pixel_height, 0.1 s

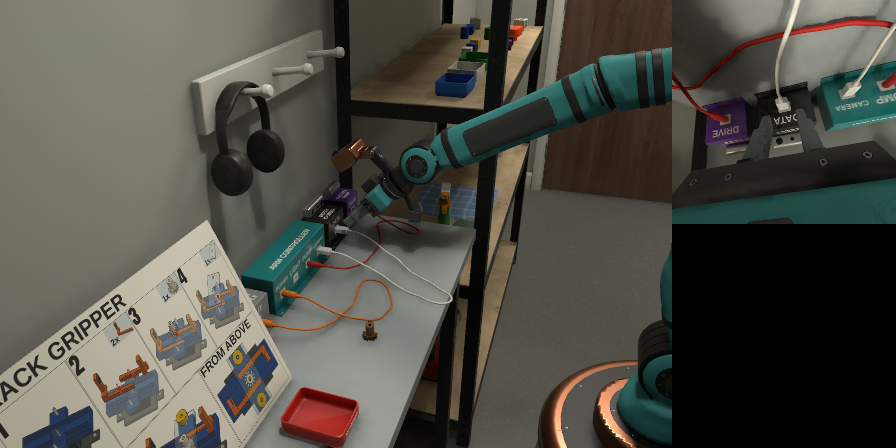R 19 612 1235, -67 69 27, -37 0 -93, 34. Camera 682, -1 45 89, 100 3 0

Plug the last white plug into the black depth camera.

R366198120500500500500
